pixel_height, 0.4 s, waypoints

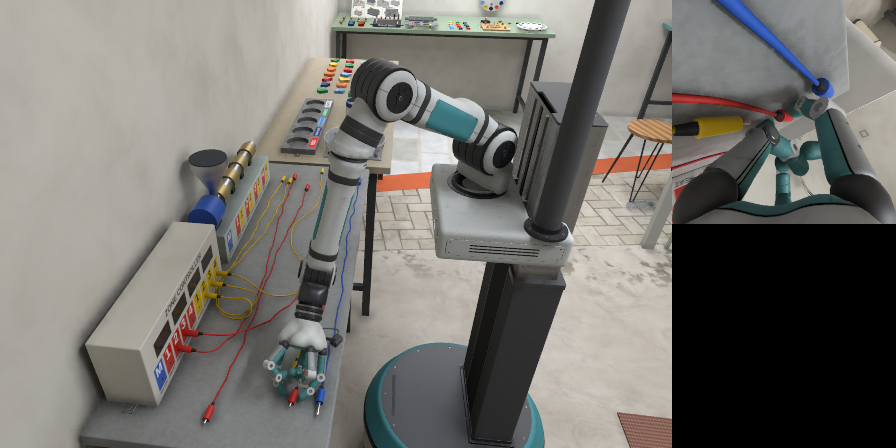R -87 855 650, -20 68 -70, -18 -73 -66, 38, tips 0 28 100, 19 -6 146, 16 22 107, -17 21 107, -20 -5 146. Base. Camera 872, 0 56 83, 100 0 0

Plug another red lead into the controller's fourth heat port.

R292392014501500499501t500500500i487504496m500500500r500501500l513503496 B500500500
